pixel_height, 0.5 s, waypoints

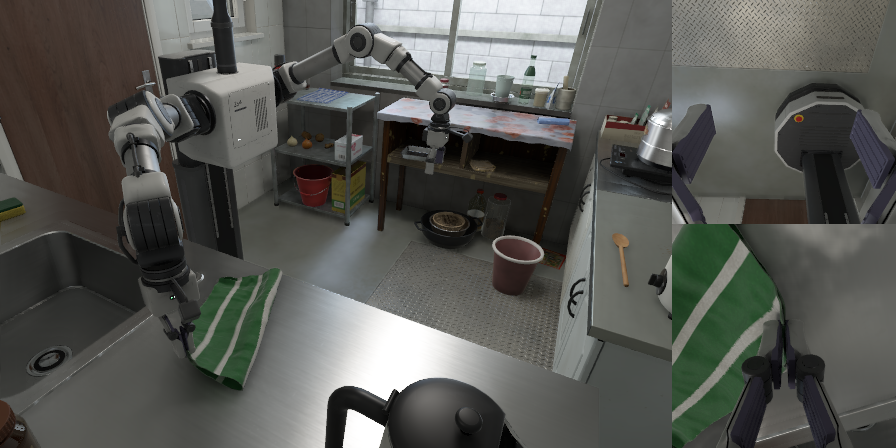R -246 518 497, 5 99 -9, -77 -2 -64, 2. L 329 536 1301, 0 100 0, -48 0 -88, 96. Camera 582, 0 50 87, 100 -1 0

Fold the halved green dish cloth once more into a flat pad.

R219286139506450506498 L433167046
